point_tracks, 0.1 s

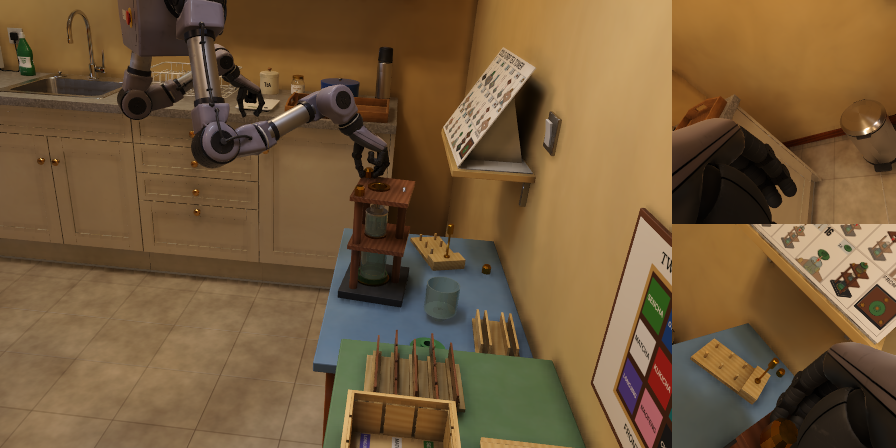R 87 -138 1533, -5 91 41, 97 -5 23, 18, tips 14 30 124, 22 64 125, 5 62 124, -12 42 58, -27 39 53. L -303 -393 2024, -5 89 45, -89 16 -42, 31, tips 15 -24 125, 23 -70 125, 5 -69 125, -11 -40 66, -27 -37 59. Base. Camera 792, 5 -91 -40
0: (371.1, 127.7, 1.484)
1: (360.7, 171.8, 1.529)
2: (374.3, 171.4, 1.538)
3: (0.014, 0.030, 0.124)
4: (0.022, 0.064, 0.125)
5: (0.005, 0.062, 0.124)
6: (-0.012, 0.042, 0.058)
7: (-0.027, 0.039, 0.053)
10: (248.7, 77.6, 1.970)
11: (242.4, 112.3, 2.014)
12: (256.1, 111.1, 2.035)
13: (0.015, -0.024, 0.125)
14: (0.023, -0.070, 0.125)
15: (0.005, -0.069, 0.125)
16: (-0.011, -0.040, 0.066)
17: (-0.027, -0.037, 0.059)
base: (0.000, 0.000, 0.000)

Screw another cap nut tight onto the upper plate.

0: (371.2, 127.6, 1.485)
1: (363.7, 171.1, 1.536)
2: (372.2, 172.1, 1.531)
3: (0.017, 0.050, 0.118)
4: (0.021, 0.055, 0.122)
5: (0.005, 0.057, 0.122)
6: (-0.012, 0.043, 0.056)
7: (-0.027, 0.040, 0.051)
10: (249.0, 77.5, 1.970)
11: (242.6, 112.3, 2.014)
12: (256.4, 111.1, 2.035)
14: (0.023, -0.069, 0.125)
16: (-0.012, -0.041, 0.065)
17: (-0.027, -0.037, 0.058)
